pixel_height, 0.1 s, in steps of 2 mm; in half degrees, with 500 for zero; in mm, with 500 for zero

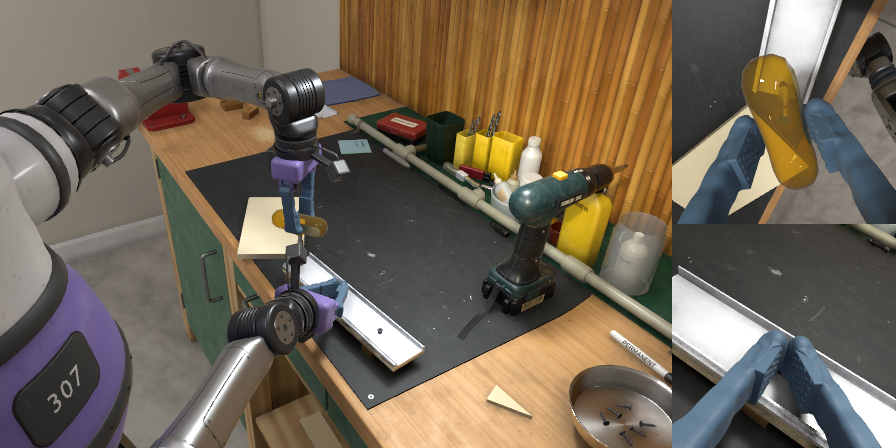R 0 607 727, 45 36 82, 88 -1 -48, 0. L -61 527 815, 0 100 -1, -40 -1 -92, 30. Camera 1513, 0 55 83, 100 0 0

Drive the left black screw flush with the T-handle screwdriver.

R336296445498501502500 L299220489499558500471
